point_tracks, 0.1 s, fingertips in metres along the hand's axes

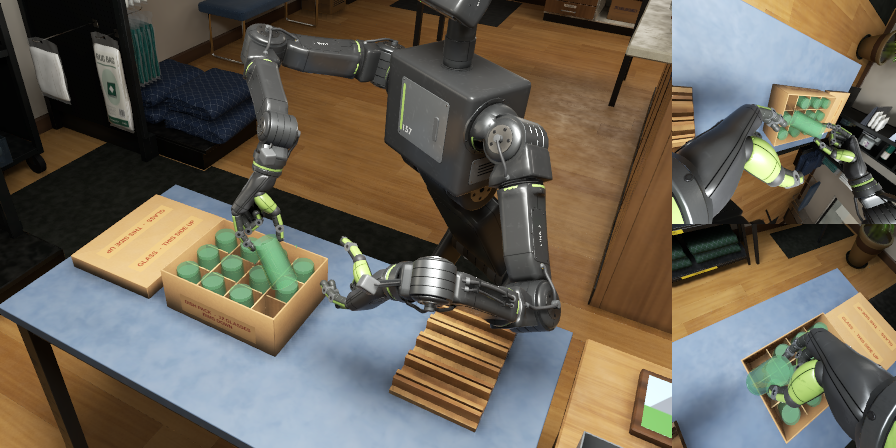R -142 33 1197, 35 89 29, -94 33 11, 28, tips 15 17 124, 15 75 125, 7 45 63, -10 42 56, -22 42 51. L 3 74 1070, -50 -52 69, 32 -85 -41, 77, tips 15 -1 124, 24 -92 126, 6 -92 125, -10 -41 66, -21 -39 60. Base. Camera 981, 3 -80 -60
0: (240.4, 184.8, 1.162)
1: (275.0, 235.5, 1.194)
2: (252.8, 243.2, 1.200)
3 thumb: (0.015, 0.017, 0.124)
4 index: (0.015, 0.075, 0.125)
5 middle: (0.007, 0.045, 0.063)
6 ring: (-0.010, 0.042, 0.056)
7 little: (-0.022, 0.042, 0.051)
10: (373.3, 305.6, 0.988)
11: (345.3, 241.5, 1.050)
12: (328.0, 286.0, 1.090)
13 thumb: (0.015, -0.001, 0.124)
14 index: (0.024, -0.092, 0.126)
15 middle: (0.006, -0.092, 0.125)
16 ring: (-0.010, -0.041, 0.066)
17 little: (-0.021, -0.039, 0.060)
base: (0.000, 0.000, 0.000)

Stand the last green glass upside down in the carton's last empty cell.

0: (250.8, 196.7, 1.122)
1: (272.8, 248.8, 1.180)
2: (256.4, 252.5, 1.177)
3 thumb: (0.018, 0.043, 0.118)
4 index: (0.018, 0.050, 0.118)
7 little: (-0.022, 0.042, 0.050)
10: (387.8, 318.3, 0.956)
11: (358.1, 251.3, 1.018)
12: (339.7, 296.9, 1.058)
13 thumb: (0.015, 0.000, 0.124)
14 index: (0.023, -0.092, 0.125)
16 ring: (-0.010, -0.041, 0.067)
